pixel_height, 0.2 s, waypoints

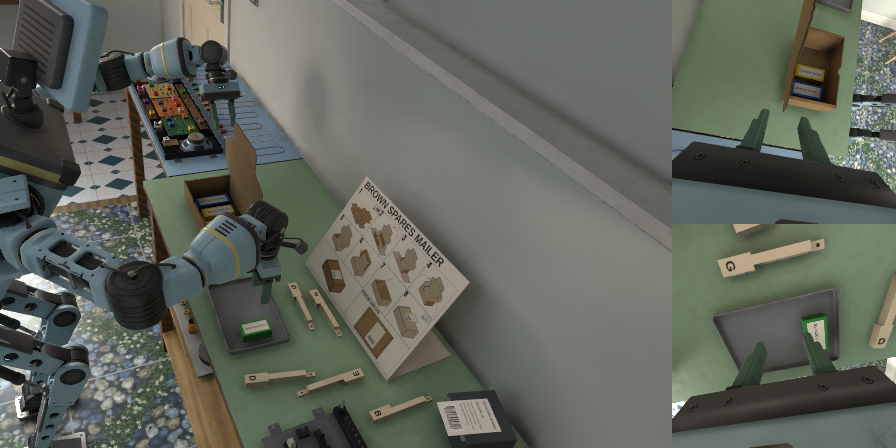R -50 929 923, -1 100 -1, 41 -1 -91, 51. L -228 812 1494, 24 84 -49, -90 0 -44, 41. Base. Camera 1017, 8 61 79, 99 -14 0

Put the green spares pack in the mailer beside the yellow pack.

R265304084500501500500 L224123205500500500500 B500500500
